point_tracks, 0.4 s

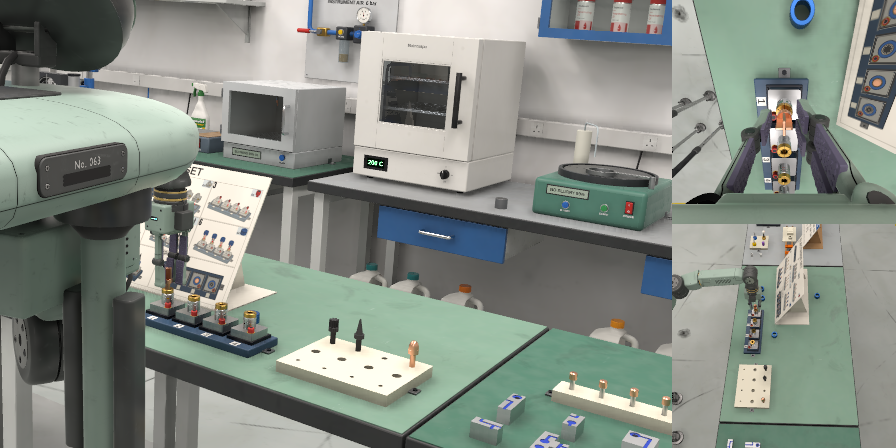R -327 101 1688, -7 97 22, 54 -15 83, 31. Base. Camera 584, 7 -97 -22
0: (168.8, 214.6, 1.662)
1: (157.9, 277.3, 1.668)
2: (176.2, 272.3, 1.709)
base: (0.000, 0.000, 0.000)

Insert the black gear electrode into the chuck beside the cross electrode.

0: (168.9, 208.5, 1.660)
1: (158.1, 271.3, 1.665)
2: (176.4, 266.4, 1.707)
